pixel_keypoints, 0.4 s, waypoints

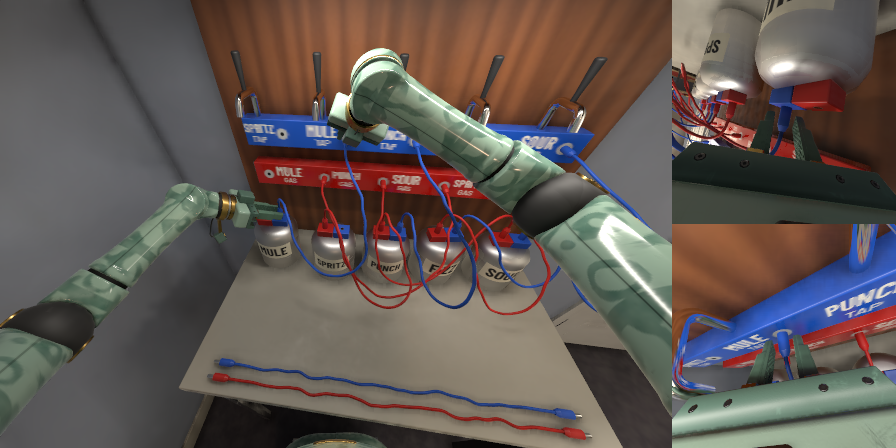R 29 -204 526, -15 -5 99, 93 32 16, 27. L -172 -34 641, 74 7 67, -51 -59 62, 27. Base. Camera 615, 0 -72 -69

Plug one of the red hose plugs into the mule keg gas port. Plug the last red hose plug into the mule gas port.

R539288152511345248533362240 L348461363401465387405481382
